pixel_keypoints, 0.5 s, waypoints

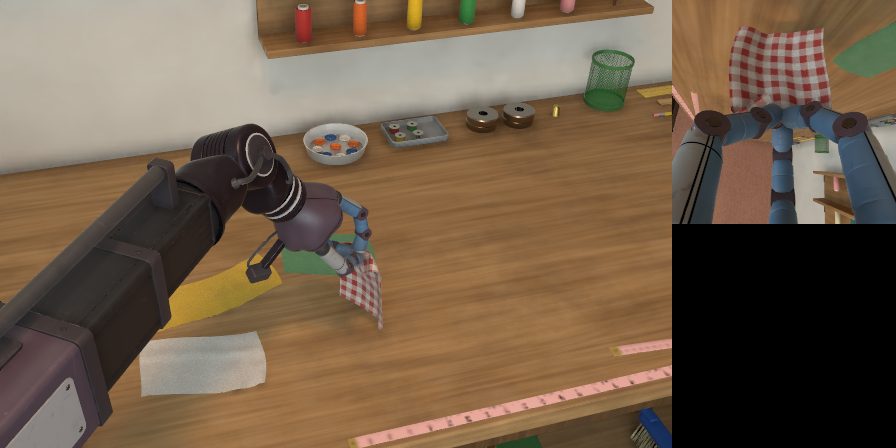R 23 36 1022, 53 42 73, -20 -78 59, 0, tips 0 -9 144, 6 3 142, -8 3 142. Camera 1580, 0 -80 -60

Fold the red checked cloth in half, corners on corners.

R511464538553556527546518542t500524483i474485477m529485476
